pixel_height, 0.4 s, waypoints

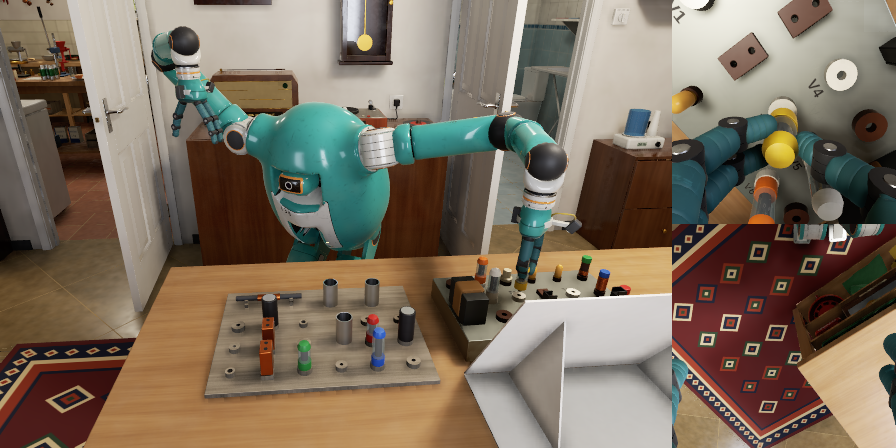R -380 295 1233, 0 100 0, 89 0 -46, 126, tips 0 -75 146, 12 74 147, -12 74 147. L 395 485 834, 0 100 1, -52 1 -86, 12, tips 0 15 145, 12 -13 146, -12 -15 146. Base. Camera 610, 0 41 91, 100 0 0

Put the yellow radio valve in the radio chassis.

R195133314 L523270121501500499488t500476488i500518492m500521491 B500500500
